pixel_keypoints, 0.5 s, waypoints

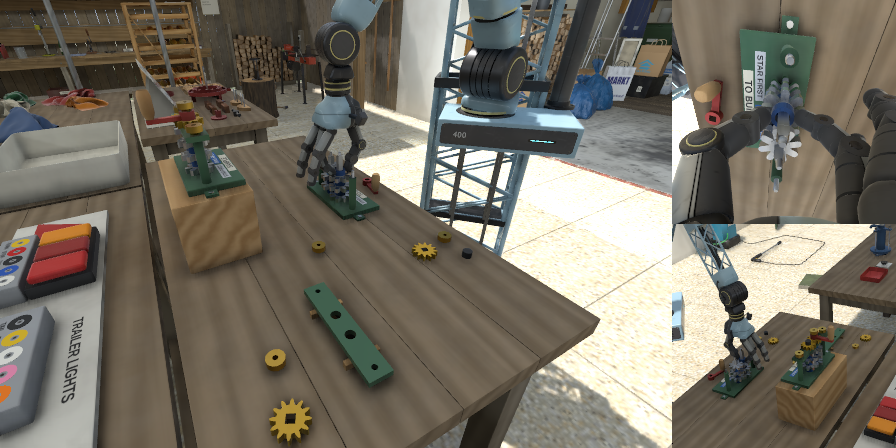R 8 -148 878, 2 85 52, -86 28 -43, 25, tips 0 -27 176, 30 95 176, 0 21 178, -30 95 177. Base. Camera 436, -2 -85 -52

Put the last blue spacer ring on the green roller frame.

R501312419513387432490395418t500488500i500516491m500514500r500517491 B500500500
